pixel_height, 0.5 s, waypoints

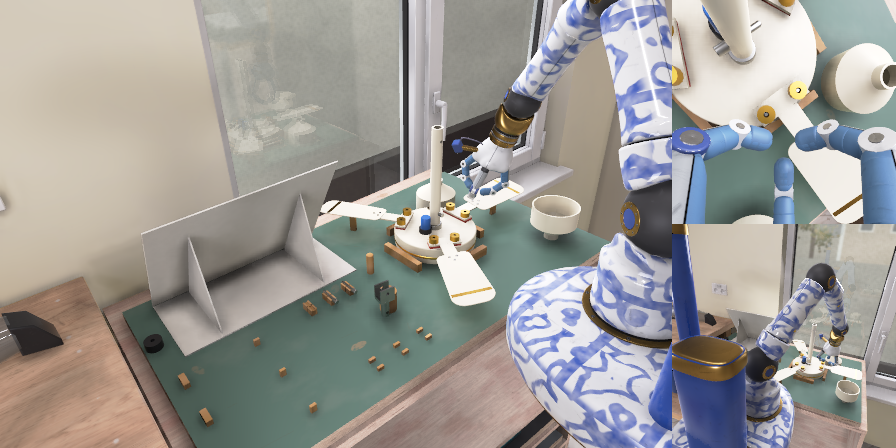R 288 593 1077, -30 94 17, 49 -1 87, 24, tips 0 -20 133, 17 10 133, -17 10 133. Base. Camera 733, -4 52 85, 100 8 0

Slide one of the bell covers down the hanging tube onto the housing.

R468185142482538504511t500494500i507504500m494504500 B500500500
